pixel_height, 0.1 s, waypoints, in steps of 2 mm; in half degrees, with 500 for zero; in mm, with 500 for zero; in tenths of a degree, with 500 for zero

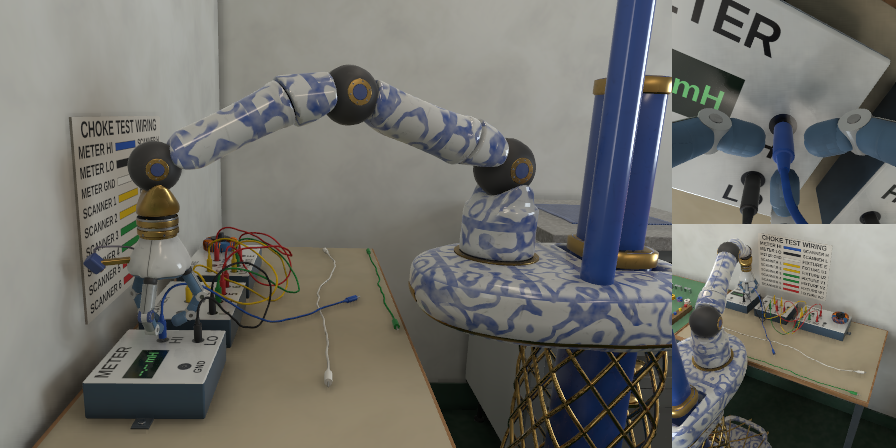R -261 334 745, 0 100 2, 4 -2 100, 26, tips 0 -21 133, 18 11 132, -18 11 133. Base. Camera 1210, 1 21 98, 100 -3 0

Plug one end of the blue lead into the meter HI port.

R162322441500500500501t500499499i500500500m499500500 B500500500
